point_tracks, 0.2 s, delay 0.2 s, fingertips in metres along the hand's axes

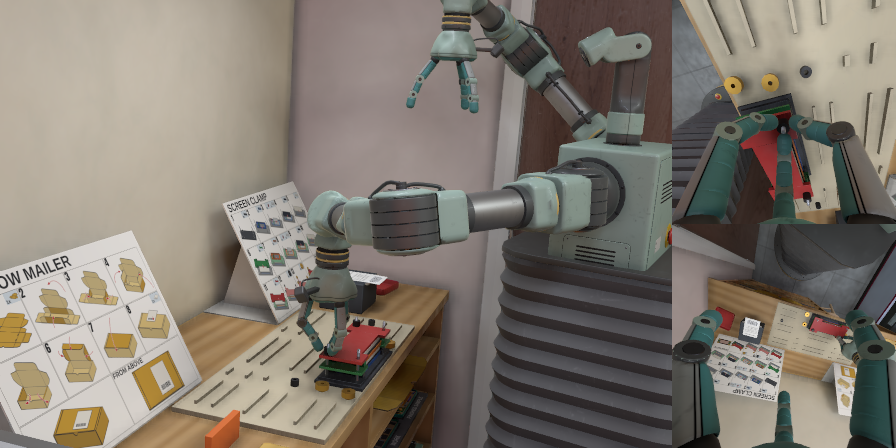R 239 -252 1619, -5 98 20, -53 14 -83, 142, tips 0 -82 147, 71 41 147, -71 41 147. L -15 219 1400, -5 98 20, -100 -6 6, 16, tips 0 15 146, 14 -8 146, -15 -8 146. Base. Camera 577, 6 -98 -20
0: (453.5, 44.5, 1.595)
1: (464.0, 102.6, 1.686)
2: (432.3, 103.5, 1.551)
3 thumb: (0.000, -0.082, 0.147)
4 index: (0.071, 0.041, 0.147)
5 middle: (-0.071, 0.041, 0.147)
10: (330.1, 280.1, 1.376)
11: (317.0, 342.9, 1.402)
12: (336.9, 344.3, 1.399)
13 thumb: (0.000, 0.015, 0.146)
14 index: (0.014, -0.008, 0.146)
15 middle: (-0.015, -0.008, 0.146)
base: (0.000, 0.000, 0.000)

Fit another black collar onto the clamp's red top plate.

0: (453.8, 44.5, 1.595)
1: (464.3, 102.5, 1.686)
2: (432.6, 103.4, 1.551)
10: (330.4, 276.9, 1.375)
11: (315.9, 339.6, 1.401)
12: (338.4, 341.3, 1.398)
13 thumb: (0.000, 0.018, 0.146)
14 index: (0.016, -0.010, 0.146)
15 middle: (-0.016, -0.009, 0.146)
